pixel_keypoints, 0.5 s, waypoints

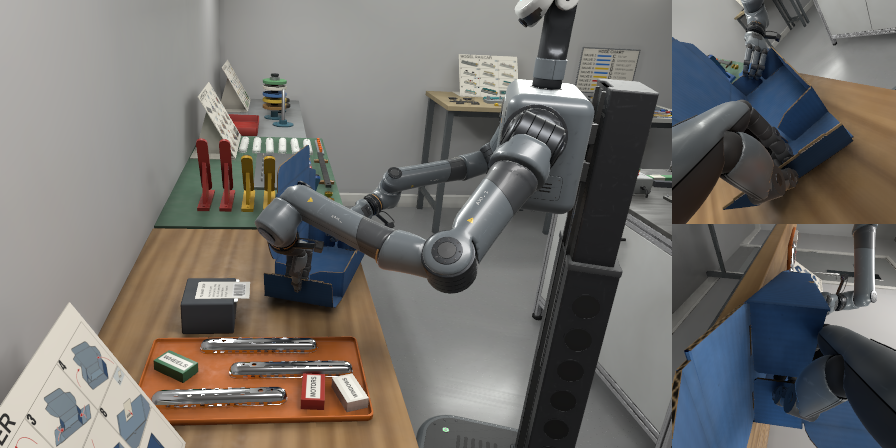R -8 32 1672, -88 46 13, -6 18 -98, 0, tips 17 41 122, 25 60 122, 6 56 125, -14 59 121. L -83 135 1324, -4 91 41, -26 39 -89, 0, tips 16 -33 123, 24 -49 124, 6 -50 123, -13 -48 120. Base. Camera 693, 5 -93 -37

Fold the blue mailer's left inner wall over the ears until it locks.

R533491502496518499496519505t502510496i500500500m500493497r500496499 L474472539469547525471544525t502487496i499507497m500502500r500502499 B500500500
